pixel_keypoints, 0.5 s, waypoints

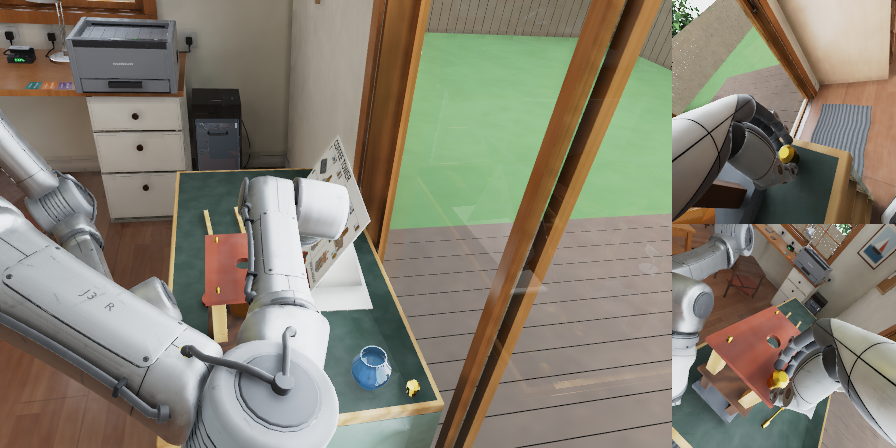R -106 85 874, -9 80 59, -45 -57 69, 25, tips 15 28 134, 26 69 136, 6 68 136, -11 47 60. L -254 351 929, -9 82 56, -85 -36 38, 26, tips 15 -29 134, 26 -72 135, 7 -71 135, -11 -43 71. Base. Camera 866, 9 -82 -57

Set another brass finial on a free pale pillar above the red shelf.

R480496503481596495472561512t499495500i499510500m500512499r500497510 L357720501353775500370791502t500501500i500506500m500500500r500500500 B500500500
